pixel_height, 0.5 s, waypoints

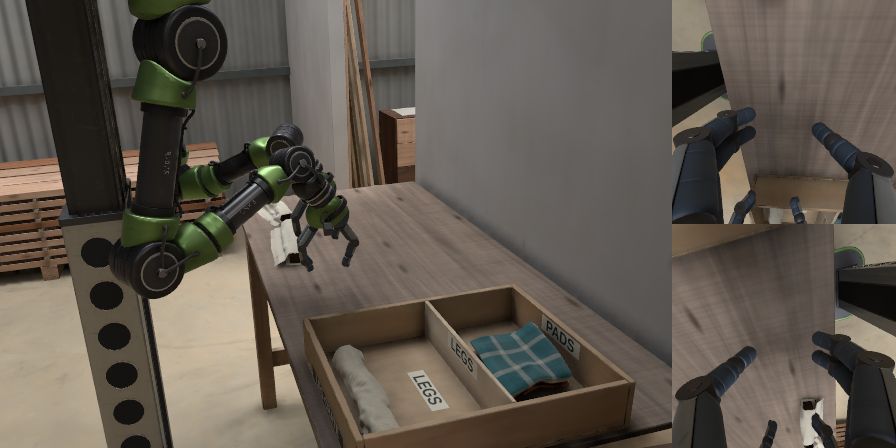R -42 543 1228, -5 99 10, -99 -3 -12, 61, tips 0 -40 146, 12 38 146, -12 38 147. L -65 544 1391, -2 99 -11, 98 4 17, 62, tips 0 40 145, 12 -39 147, -12 -39 147. Base. Camera 685, -2 35 94, 100 4 0

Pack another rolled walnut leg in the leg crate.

R326260142500500500501t500500500i500500500m500501500 L318233141500499501501t500500500i500500500m500499500 B498650500
